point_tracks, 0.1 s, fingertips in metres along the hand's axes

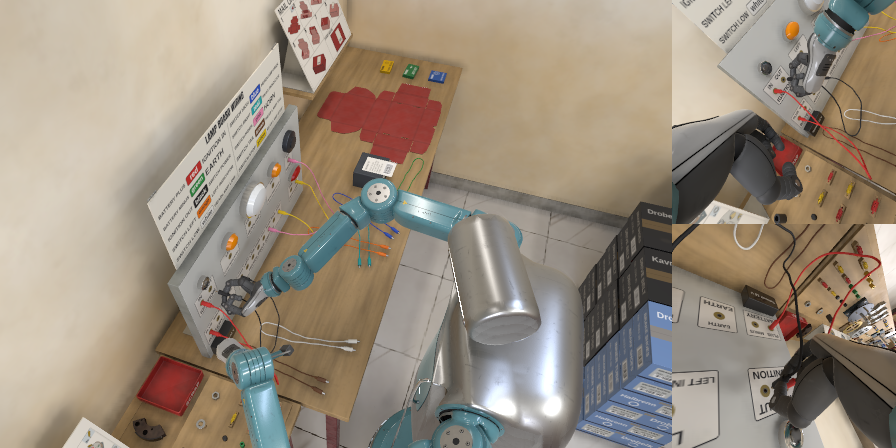R -300 182 1264, -95 -21 21, -19 98 10, 1, tips 18 35 106, 19 56 109, 7 44 63. L -226 334 1126, -1 64 77, 72 54 -44, 12, tips 18 -28 106, 18 -66 107, 7 -44 74. Base. Camera 1329, 0 -64 -77
0: (262.6, 303.9, 1.238)
1: (220.8, 289.0, 1.263)
2: (219.5, 296.6, 1.265)
3 thumb: (0.018, 0.035, 0.106)
4 index: (0.019, 0.056, 0.109)
5 middle: (0.007, 0.044, 0.063)
10: (229.7, 343.7, 1.034)
11: (242.4, 371.4, 1.119)
12: (233.7, 362.2, 1.133)
13 thumb: (0.018, -0.028, 0.106)
14 index: (0.018, -0.066, 0.107)
15 middle: (0.007, -0.044, 0.074)
base: (0.000, 0.000, 0.000)

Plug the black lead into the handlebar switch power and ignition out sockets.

0: (262.5, 304.4, 1.238)
1: (220.7, 289.6, 1.263)
2: (219.5, 297.0, 1.265)
3 thumb: (0.020, 0.053, 0.096)
4 index: (0.023, 0.037, 0.095)
10: (229.7, 343.7, 1.034)
11: (242.4, 371.5, 1.119)
12: (233.7, 362.2, 1.133)
13 thumb: (0.017, -0.027, 0.106)
